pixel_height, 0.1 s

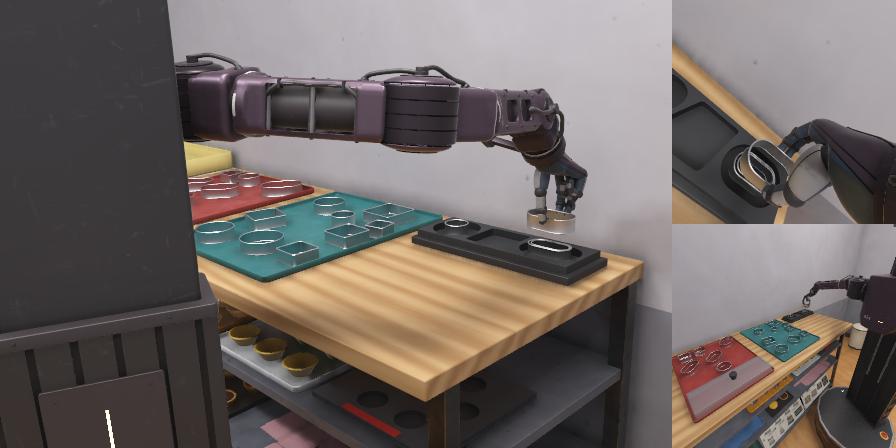R 335 330 1090, 0 100 0, 76 0 65, 43, tips 13 11 105, 20 66 105, 5 66 105, -8 35 47, -18 36 42. Base. Camera 428, -2 29 96, 100 5 0

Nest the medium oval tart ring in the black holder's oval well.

R551211097500499500485t501512498i499494499m500493499r500500500l500500500 B500500500
